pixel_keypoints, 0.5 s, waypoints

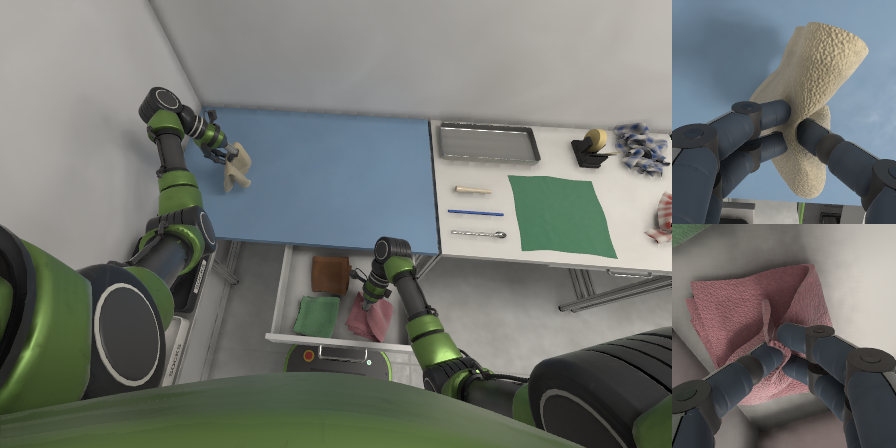R 107 242 936, -4 52 85, 47 -74 48, 0, tips 0 -8 146, 12 4 147, -12 5 147. L -346 -205 913, 2 29 96, 100 8 -4, 1, tips 0 15 144, 12 -4 146, -12 -3 145. Base. Head 6 63. Camera 1692, 0 -45 -89

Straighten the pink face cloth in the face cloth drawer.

R529613510520642498523633500t500533478i500474484m500473484 L372367500391401500386400500t500471484i500523487m500522488 B500500500 E501500
